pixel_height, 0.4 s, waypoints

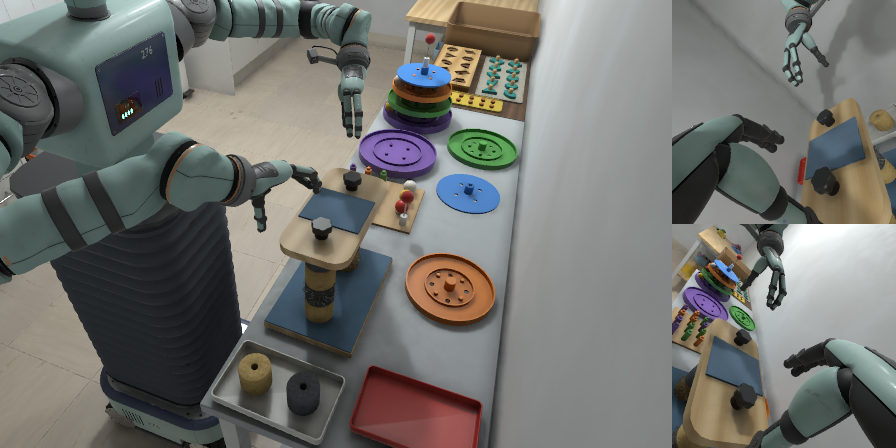R -55 449 539, 26 94 21, 72 -33 60, 81, tips 13 -10 103, 18 89 104, 3 90 105. L 44 450 779, 3 94 -34, -9 34 93, 81, tips 13 10 103, 18 -89 104, 3 -89 105. Base. Camera 787, 3 67 74, 100 -4 0

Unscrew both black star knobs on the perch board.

R281205340500500499500t500500500i500500500m500500500 L345126340500500499500 B509507504
